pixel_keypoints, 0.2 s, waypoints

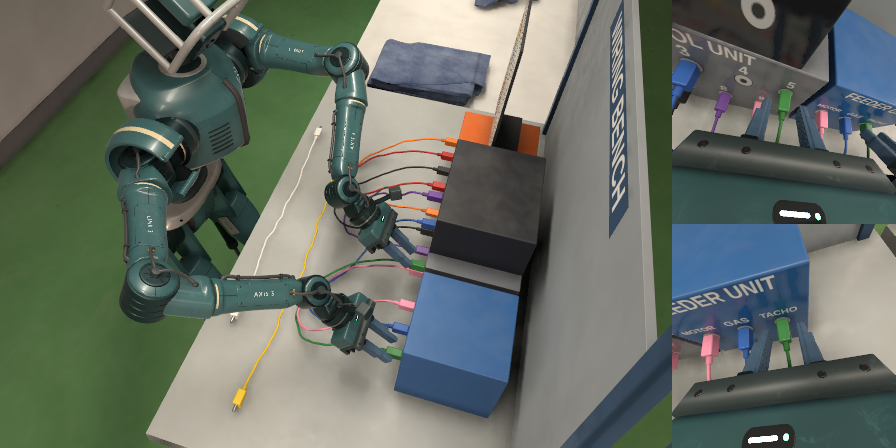R 105 251 1186, 74 58 34, -29 73 -62, 36. L 160 70 1296, 70 66 26, -30 61 -73, 36. Base. Camera 1166, 3 -65 -76

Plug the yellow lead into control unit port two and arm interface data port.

R492625496539658493531692493 L518467490552533491558509491
